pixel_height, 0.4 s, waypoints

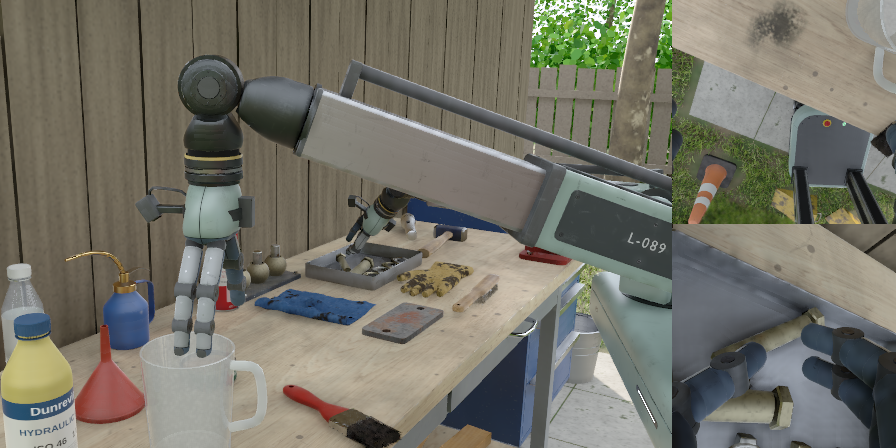R 49 465 1753, -47 72 52, 24 -46 86, 22, tips 0 -20 146, 12 19 147, -12 19 146. L -124 280 746, 0 100 0, 17 0 99, 126, tips 0 75 145, 12 -74 147, -12 -74 147. Camera 540, 0 23 97, 100 -2 0

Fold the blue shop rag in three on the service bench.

R346242072506509498501t500499500i500500500m500500500 L216315260
